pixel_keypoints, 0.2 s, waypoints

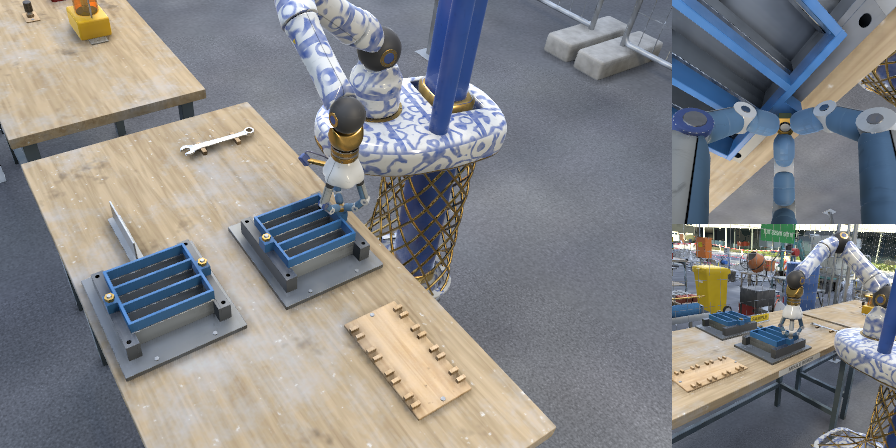R 11 -36 1435, -5 73 68, 74 -43 51, 12, tips 0 -13 132, 13 7 132, -12 7 132. Base. Camera 1031, 5 -73 -68

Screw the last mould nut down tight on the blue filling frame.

R507414500500476504508475496t500502498i495497496m505497496 B500500500
